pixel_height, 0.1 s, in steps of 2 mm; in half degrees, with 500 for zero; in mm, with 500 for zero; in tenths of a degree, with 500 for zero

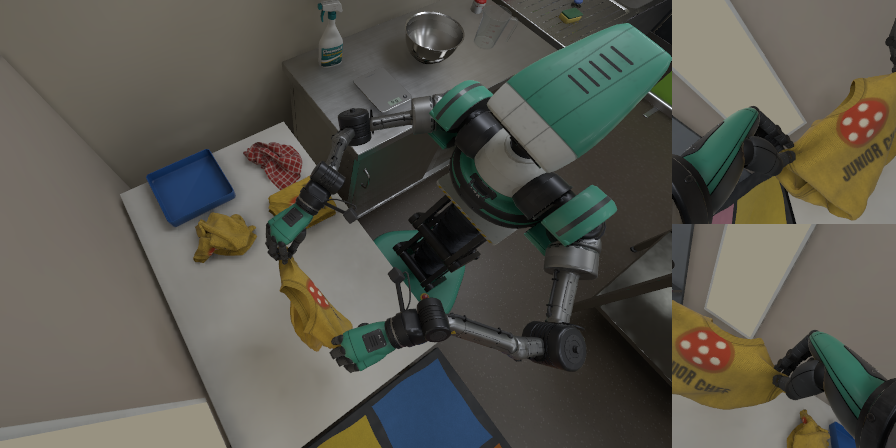R -88 759 272, -19 92 -34, -70 -37 -61, 1, tips 17 34 124, 22 50 126, 5 50 126, -13 47 122, -28 49 109. L 43 760 74, -39 92 -2, 85 37 38, 1, tips 17 -34 124, 21 -51 126, 3 -49 126, -12 -47 122, -28 -49 110. Base. Camera 1916, 5 90 43, 100 -5 0

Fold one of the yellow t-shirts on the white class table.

R285261560502500498499t502533484i496479490m500490495r500501500l500500500 L337344559501500497499t502467485i497521490m502510494r500500500l500500500
